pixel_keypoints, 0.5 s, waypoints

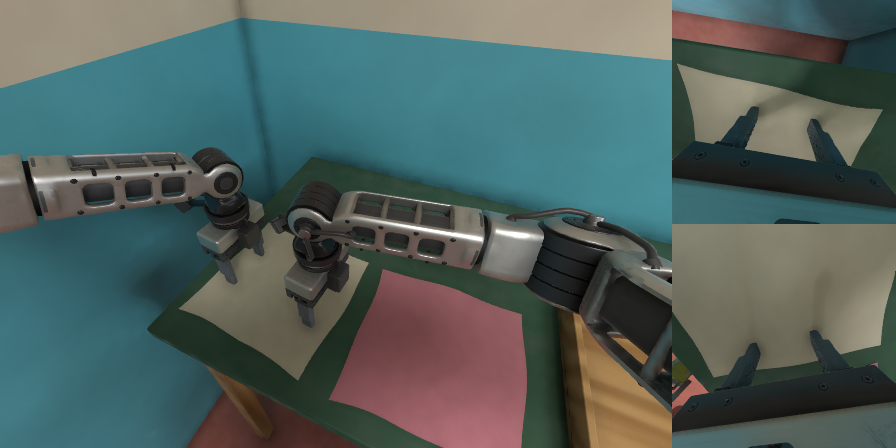R -26 135 529, 0 72 69, 49 -60 63, 70. L -177 76 591, 0 72 69, 49 -60 63, 69. Base. Camera 476, 0 -72 -69

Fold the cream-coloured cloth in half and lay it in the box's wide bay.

R481549511474638523494594495 L395490507420541494398575518 B500500500
